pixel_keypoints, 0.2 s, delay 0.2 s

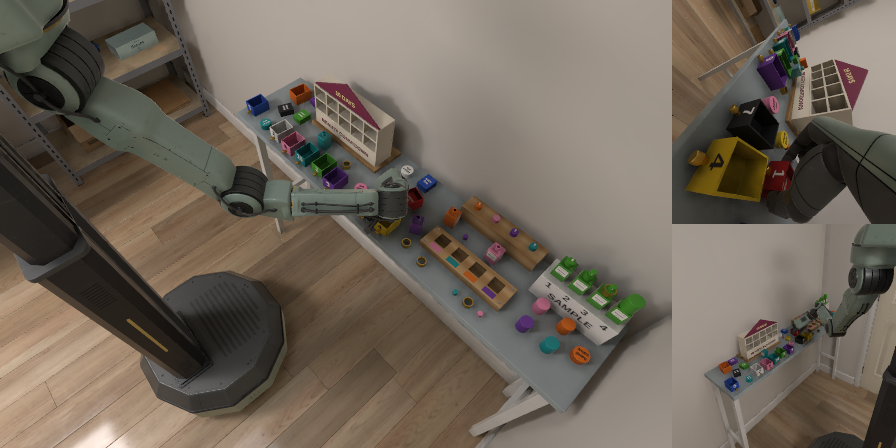R 192 -70 1198, 54 28 80, -37 -77 52, 27, tips 20 24 149, 20 87 150, 8 52 81, -13 49 72. Base. Camera 1008, -2 -55 -83

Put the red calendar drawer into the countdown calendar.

R530412486552442492546430485t501515497i502485497m500501495r500502495 B500500500
